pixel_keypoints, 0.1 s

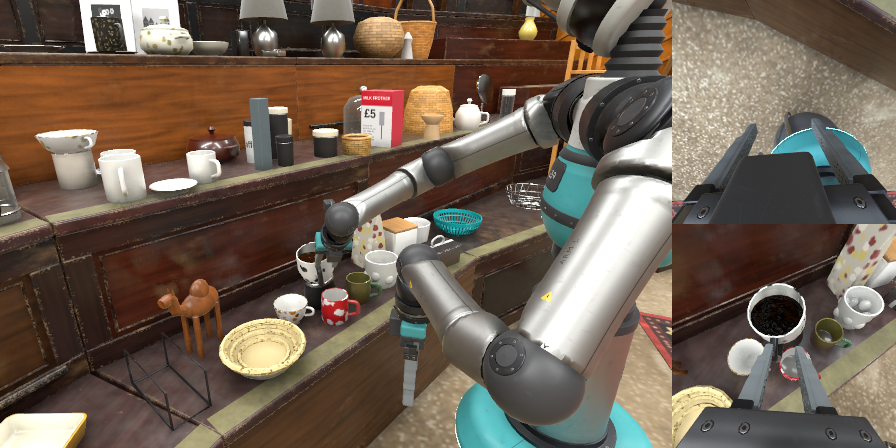R -26 99 1035, -16 48 86, 98 -1 19, 32. L 134 279 731, 1 94 35, 25 -34 90, 80. Camera 631, -1 -94 -35

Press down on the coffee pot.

R497542514480568515502564517 L576646502574703501569761501
